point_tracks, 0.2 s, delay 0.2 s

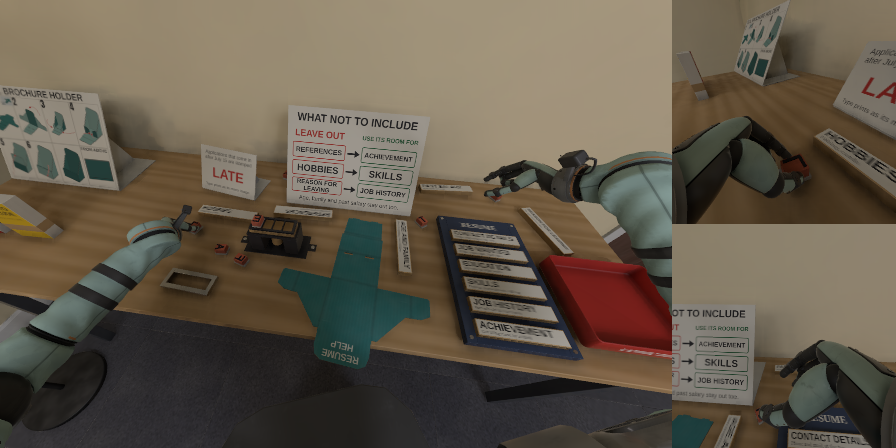R 337 -85 493, -67 25 70, 40 -68 62, 27, tips 13 12 104, 13 66 106, 5 37 62. L -427 7 664, 22 6 97, 93 29 -22, 9, tips 13 -23 104, 13 -52 105, 5 -37 59. Base. Camera 1343, 3 -66 -75
0: (564.8, 160.0, 0.409)
1: (489.2, 190.4, 0.479)
2: (488.7, 178.2, 0.508)
3: (0.013, 0.012, 0.104)
4: (0.013, 0.066, 0.106)
5: (0.005, 0.037, 0.062)
10: (148.8, 222.6, 0.547)
11: (194.2, 226.6, 0.661)
12: (186.5, 223.8, 0.668)
13: (0.013, -0.023, 0.104)
14: (0.013, -0.052, 0.105)
15: (0.005, -0.037, 0.059)
base: (0.000, 0.000, 0.000)

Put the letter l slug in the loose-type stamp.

0: (565.0, 160.0, 0.409)
1: (489.3, 190.5, 0.478)
2: (488.8, 178.2, 0.508)
4: (0.013, 0.067, 0.105)
10: (132.8, 203.9, 0.491)
11: (187.4, 214.0, 0.600)
12: (182.8, 211.1, 0.607)
13: (0.014, -0.036, 0.100)
14: (0.015, -0.039, 0.101)
15: (0.005, -0.037, 0.057)
